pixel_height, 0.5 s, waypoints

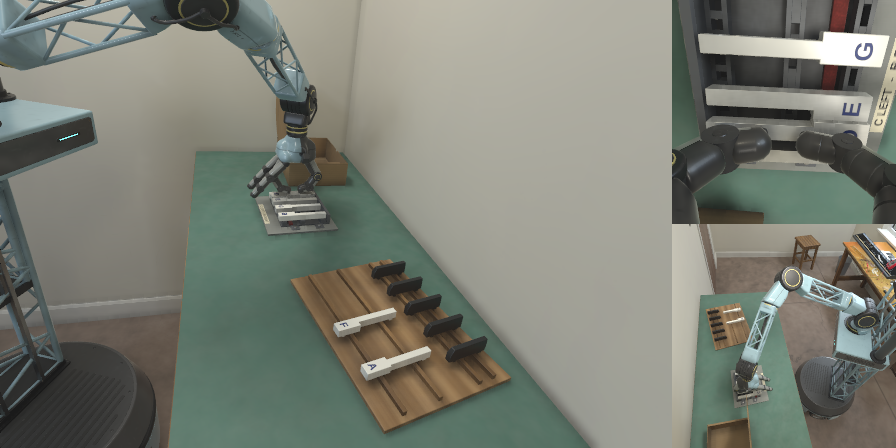R -79 501 1125, 1 100 0, -95 1 -32, 18, tips 0 -22 158, 30 124 157, 0 19 160, -30 125 157. Base. Camera 555, 5 47 88, 100 -10 0

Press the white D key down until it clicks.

R293195039500501500501t500501500i500500501m500500500r500500500 B500500500
